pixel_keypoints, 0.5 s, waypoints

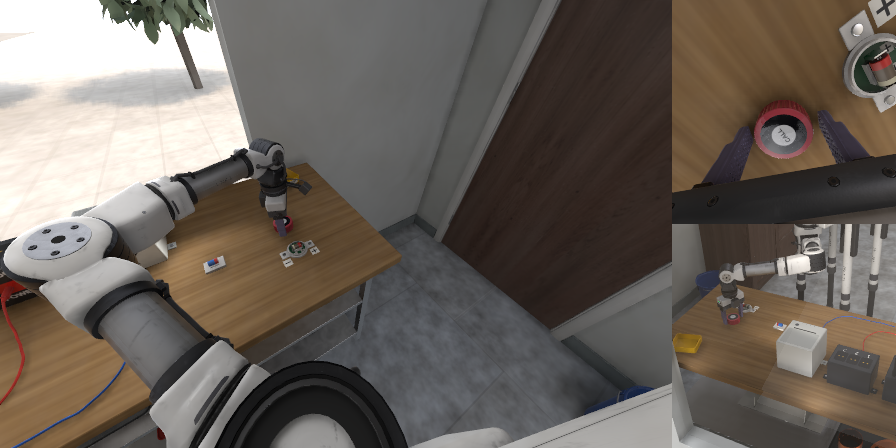R -162 -4 685, 1 72 70, 14 69 -71, 74. Base. Camera 496, 0 -71 -70

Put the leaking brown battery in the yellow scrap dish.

R441441404447479419451511415 B499500500
